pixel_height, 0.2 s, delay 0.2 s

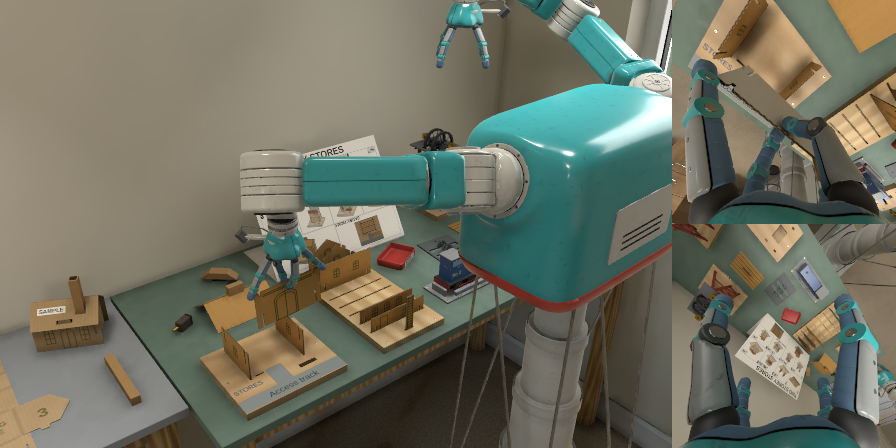R 287 393 1549, 0 100 0, -79 0 -61, 126, tips 0 -73 123, 72 0 123, 0 72 123, -72 0 123. L -119 745 1139, 0 100 1, -59 0 81, 0, tips 0 7 123, 85 0 117, 0 -5 123, -88 0 115. Base. Camera 931, -1 47 88, 100 2 0

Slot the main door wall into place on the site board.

R461057538 L269299179500500500500t500492495i496500503m500513492r504500502 B500500500
